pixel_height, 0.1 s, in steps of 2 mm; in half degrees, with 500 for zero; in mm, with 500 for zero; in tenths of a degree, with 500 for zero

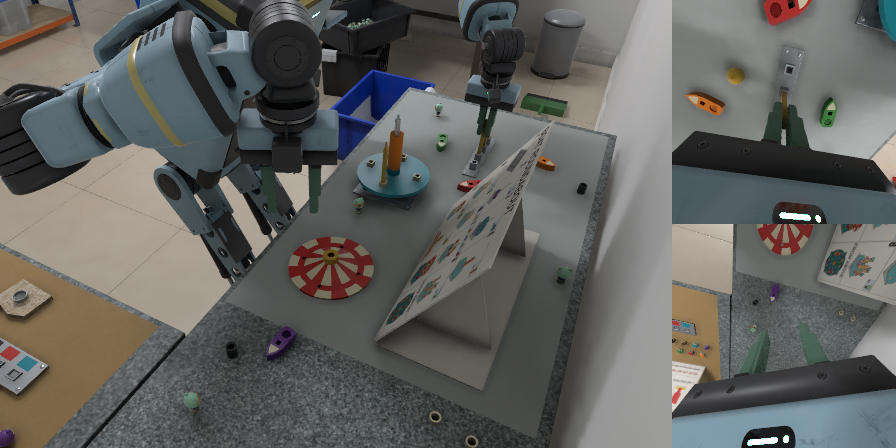R -53 419 516, -1 100 1, 100 1 0, 42. L 358 658 1083, 0 100 1, -88 0 47, 7. Base. Camera 1549, 0 66 75, 100 0 0

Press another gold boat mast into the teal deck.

R292201565 L483129446500500500493 B500500500
